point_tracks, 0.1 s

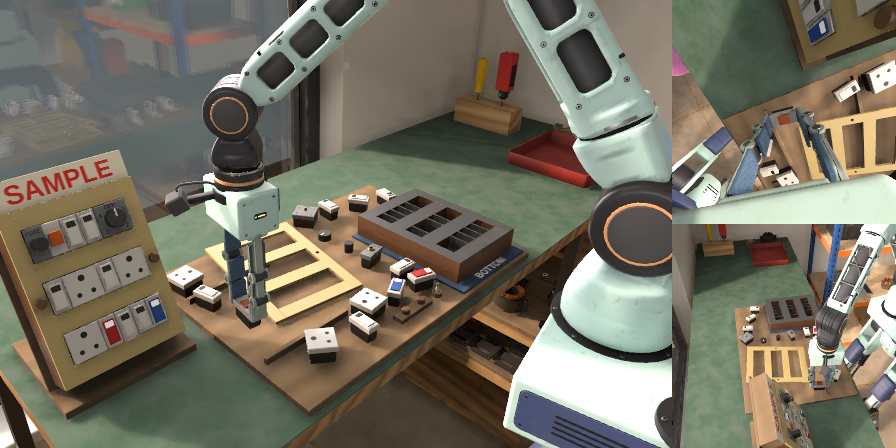R -127 105 847, -2 88 48, -62 -39 69, 43. Base. Camera 611, 2 -87 -49
0: (241.4, 222.5, 0.790)
1: (257.9, 306.7, 0.826)
2: (235.4, 286.0, 0.869)
base: (0.000, 0.000, 0.000)

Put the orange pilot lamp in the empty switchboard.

0: (253.3, 198.8, 0.796)
1: (268.0, 282.1, 0.835)
2: (247.9, 265.2, 0.873)
